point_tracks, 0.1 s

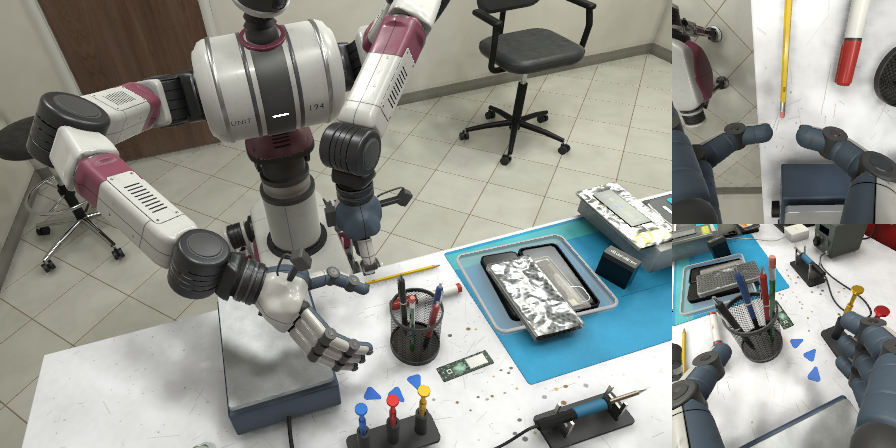R 30 137 662, 91 36 19, -10 66 -74, 101, tips 0 -60 145, 23 58 147, 0 58 147, -23 58 147. L 49 66 835, 12 76 64, 22 61 -76, 19, tips 0 20 129, 23 -98 133, 0 -17 131, -23 -97 134. Camera 670, -8 -75 -66
0: (277.1, 290.8, 0.638)
1: (358.2, 286.1, 0.706)
2: (352.6, 354.8, 0.617)
3: (0.000, -0.060, 0.145)
4: (0.023, 0.058, 0.147)
5: (0.000, 0.058, 0.147)
6: (-0.023, 0.058, 0.147)
10: (356.1, 207.6, 0.758)
11: (364.8, 266.7, 0.820)
12: (359.2, 252.3, 0.850)
13: (0.000, 0.020, 0.129)
14: (0.023, -0.098, 0.133)
15: (0.000, -0.017, 0.131)
16: (-0.023, -0.097, 0.134)

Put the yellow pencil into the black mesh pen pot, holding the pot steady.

0: (278.8, 292.2, 0.639)
1: (359.8, 287.4, 0.707)
2: (354.3, 356.3, 0.617)
10: (354.7, 210.8, 0.758)
11: (361.7, 269.1, 0.822)
12: (355.7, 254.3, 0.851)
14: (0.023, -0.102, 0.129)
16: (-0.023, -0.101, 0.131)
